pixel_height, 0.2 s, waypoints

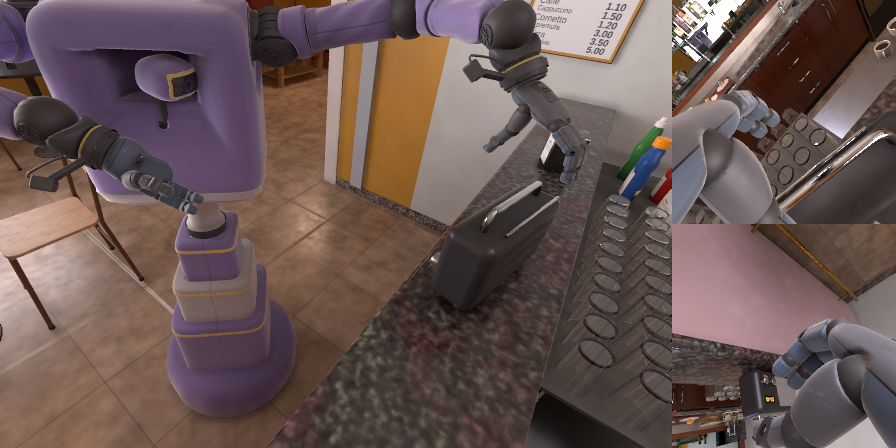R -215 285 414, 87 -1 -50, 33 77 55, 40, tips 17 13 106, 26 68 107, 7 68 107. L 313 230 475, 4 100 -6, -62 7 78, 83, tips 17 23 97, 26 -104 99, 7 -104 99. Camera 472, 4 61 79, 100 -6 0

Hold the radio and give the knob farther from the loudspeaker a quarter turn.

R178196187500500500499t500500500i500501500m500500500 L529152257500500500500t499499500i500500500m500500500
